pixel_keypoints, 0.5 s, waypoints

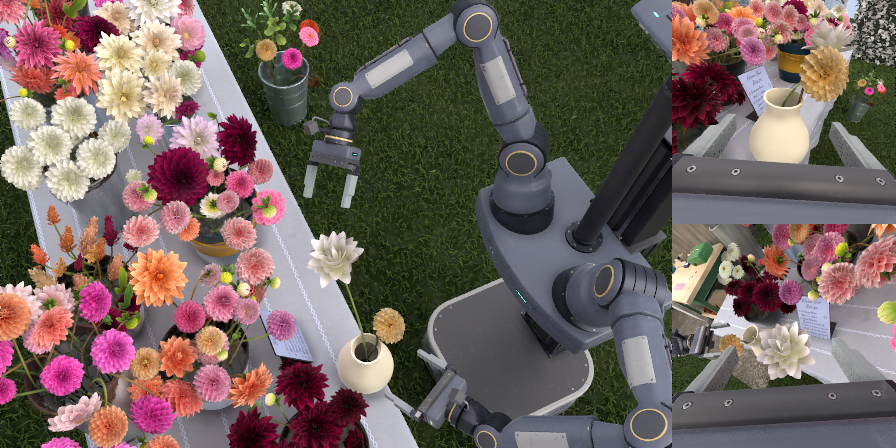R -21 -61 1465, -20 97 10, -72 -22 66, 110. L 155 333 1427, -74 -40 54, 64 -66 39, 110. Camera 1608, -1 -52 -86

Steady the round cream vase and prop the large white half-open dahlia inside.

done
